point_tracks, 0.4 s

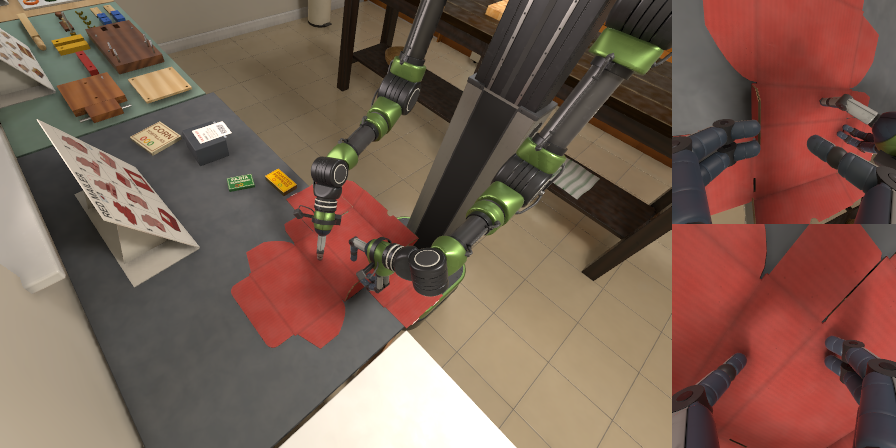R -42 53 1012, -8 59 80, 9 -80 59, 85, tips 0 -50 145, 12 52 146, -12 52 146. L 59 117 876, -41 36 84, -53 -84 10, 44, tips 0 31 130, 12 -31 131, -12 -30 131. Base. Camera 864, 8 -59 -80
0: (323.3, 216.5, 0.916)
1: (319.0, 255.8, 0.981)
2: (323.1, 226.5, 1.044)
3: (0.000, -0.050, 0.145)
4: (0.012, 0.052, 0.146)
5: (-0.012, 0.052, 0.146)
10: (381.9, 255.4, 0.775)
11: (351.0, 257.7, 0.879)
12: (364.4, 278.9, 0.873)
13: (0.000, 0.031, 0.130)
14: (0.012, -0.031, 0.131)
15: (-0.012, -0.030, 0.131)
base: (0.000, 0.000, 0.000)

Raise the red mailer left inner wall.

0: (323.6, 217.7, 0.925)
1: (319.3, 257.1, 0.989)
2: (323.3, 227.2, 1.054)
3: (0.000, -0.052, 0.145)
4: (0.012, 0.053, 0.147)
5: (-0.012, 0.052, 0.147)
10: (422.1, 248.9, 0.780)
11: (384.7, 250.8, 0.881)
12: (400.7, 269.2, 0.885)
14: (0.012, -0.031, 0.130)
15: (-0.012, -0.031, 0.131)
